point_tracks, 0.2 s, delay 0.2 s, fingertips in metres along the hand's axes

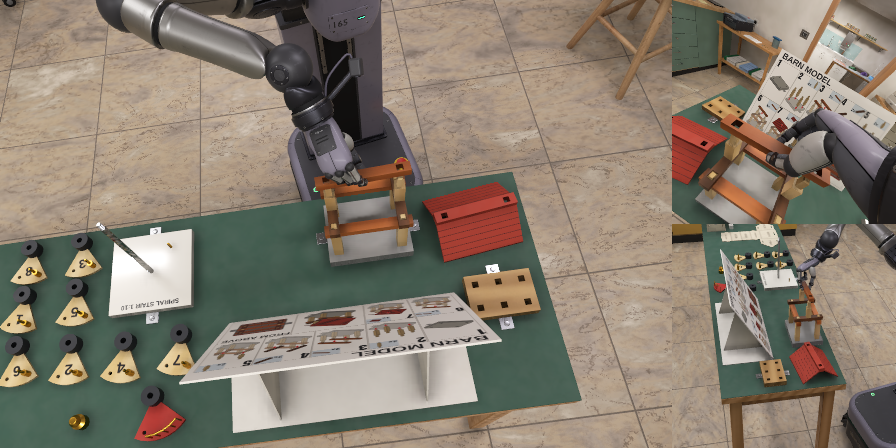R 41 -79 853, 49 37 79, 12 87 -48, 6, tips 13 26 104, 13 51 105, 6 38 52, -8 37 47. Base. Camera 958, -9 -43 -90
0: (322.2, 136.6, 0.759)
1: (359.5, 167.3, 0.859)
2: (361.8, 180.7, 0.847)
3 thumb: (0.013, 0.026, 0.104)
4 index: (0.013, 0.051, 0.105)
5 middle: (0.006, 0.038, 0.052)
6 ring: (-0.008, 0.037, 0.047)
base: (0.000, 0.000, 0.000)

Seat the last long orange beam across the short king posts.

0: (323.2, 141.6, 0.766)
1: (360.5, 171.6, 0.866)
2: (361.6, 182.1, 0.857)
3 thumb: (0.015, 0.043, 0.098)
4 index: (0.016, 0.035, 0.098)
